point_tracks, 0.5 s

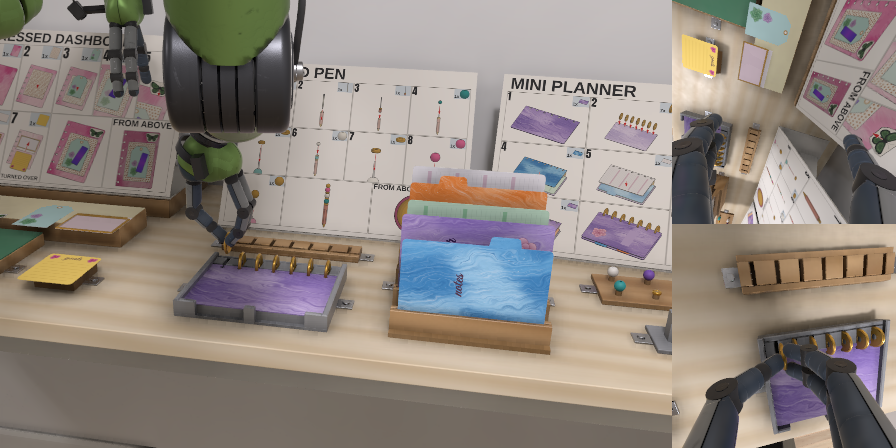R -158 13 1001, 15 90 40, 97 -6 -22, 0, tips 0 -7 144, 12 7 146, -12 8 146. L -323 -232 1118, 6 94 33, -5 -32 94, 126, tips 0 75 145, 12 -74 147, -12 -74 147. Base. Camera 434, 3 -94 -35
0: (207.4, 154.0, 0.952)
1: (219.3, 232.6, 1.003)
2: (232.3, 231.8, 0.998)
3: (0.000, -0.007, 0.144)
4: (0.012, 0.007, 0.146)
5: (-0.012, 0.008, 0.146)
10: (123.5, 2.1, 1.079)
11: (144.5, 74.4, 1.187)
12: (124.6, 86.0, 1.049)
13: (0.000, 0.075, 0.145)
14: (0.012, -0.074, 0.147)
15: (-0.012, -0.074, 0.147)
base: (0.000, 0.000, 0.000)

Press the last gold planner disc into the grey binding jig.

0: (204.1, 158.2, 0.952)
1: (215.7, 236.6, 1.003)
2: (228.6, 235.9, 0.998)
3: (0.000, 0.018, 0.127)
4: (0.012, -0.015, 0.134)
5: (-0.012, -0.014, 0.134)
10: (123.8, 2.0, 1.079)
11: (144.7, 74.3, 1.187)
12: (124.8, 85.9, 1.049)
